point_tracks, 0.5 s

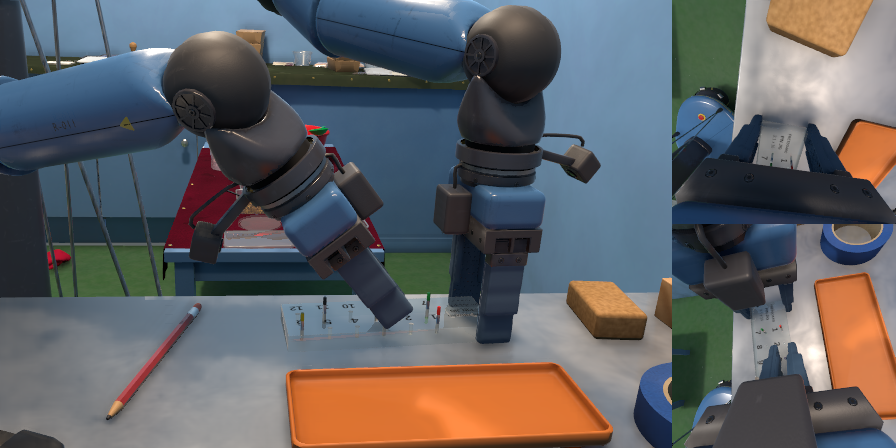R 43 65 555, 57 73 37, 18 33 -93, 13. L 128 77 596, -5 95 32, 18 33 -93, 60. Camera 276, 4 -95 -32
0: (302.1, 193.5, 0.510)
1: (381.9, 292.5, 0.570)
2: (391.9, 309.7, 0.539)
10: (493.9, 180.1, 0.557)
11: (495.4, 330.3, 0.559)
12: (461.8, 290.5, 0.633)

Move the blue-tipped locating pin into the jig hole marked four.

0: (302.1, 195.4, 0.511)
1: (383.8, 297.4, 0.564)
2: (389.8, 307.9, 0.546)
10: (493.4, 183.9, 0.558)
11: (492.7, 330.9, 0.565)
12: (463.2, 295.9, 0.629)
